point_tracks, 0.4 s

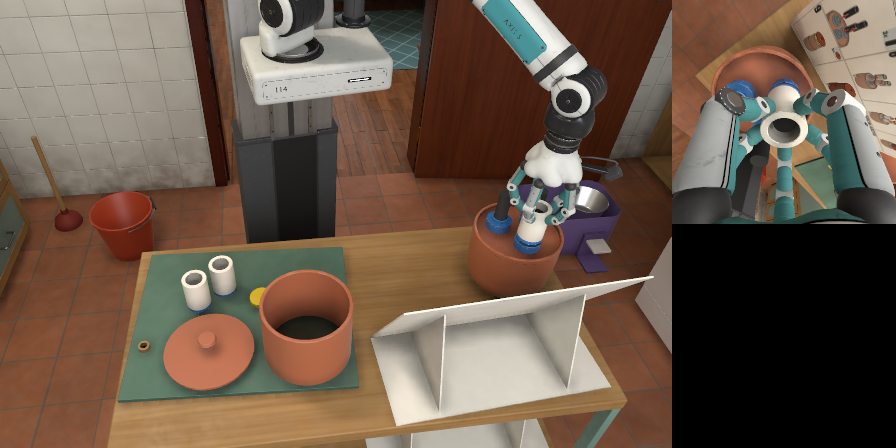R 390 -28 1065, -1 74 68, -98 13 -16, 41, tips 0 -28 146, 28 -8 145, 17 23 145, -17 24 145, -28 -9 146. Base. Camera 922, 1 -74 -67
0: (554.9, 157.4, 0.984)
1: (552.3, 206.3, 1.070)
2: (522.9, 210.4, 1.060)
3: (0.000, -0.028, 0.146)
4: (0.028, -0.008, 0.145)
5: (0.017, 0.023, 0.145)
6: (-0.017, 0.024, 0.145)
7: (-0.028, -0.009, 0.146)
base: (0.000, 0.000, 0.000)

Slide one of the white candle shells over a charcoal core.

0: (553.7, 160.8, 0.988)
1: (551.0, 209.2, 1.074)
2: (522.2, 213.3, 1.064)
3: (0.000, -0.029, 0.146)
4: (0.028, -0.009, 0.146)
5: (0.017, 0.023, 0.147)
6: (-0.017, 0.024, 0.146)
7: (-0.029, -0.009, 0.146)
